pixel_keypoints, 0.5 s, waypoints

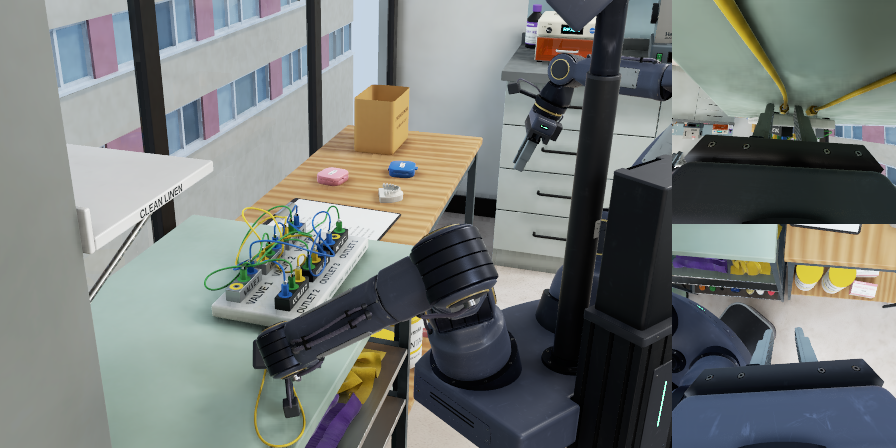R 407 -137 1744, -36 83 43, 17 -40 90, 30. L -82 235 1392, -2 21 98, -100 1 -2, 28. Base. Camera 788, -1 -92 -40

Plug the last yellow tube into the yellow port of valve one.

R707335500682412500681401500 L451691500448696500458697500 B500500500
